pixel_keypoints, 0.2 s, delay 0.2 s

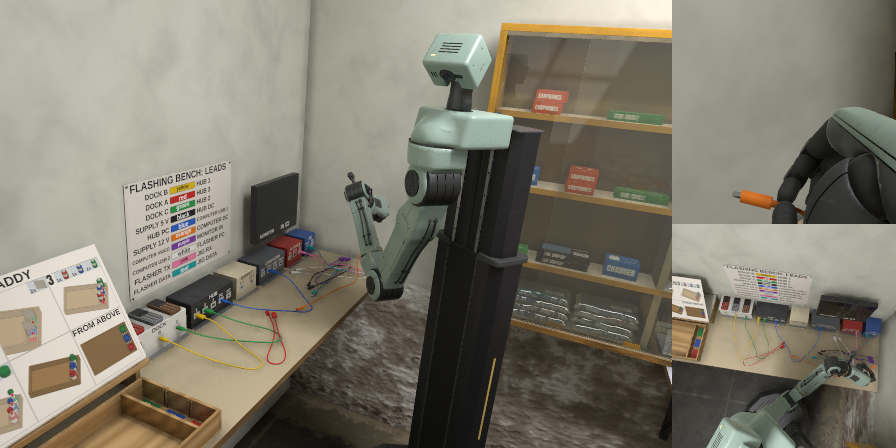R 125 -37 1942, -26 39 88, 95 -3 30, 0, tips 22 46 129, 25 64 130, 8 52 81, -13 50 72. Base. Camera 817, 7 -95 -31

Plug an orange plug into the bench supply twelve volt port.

R525456466511480464514478465t500503499i500498499m500500499r500500500 B500500500
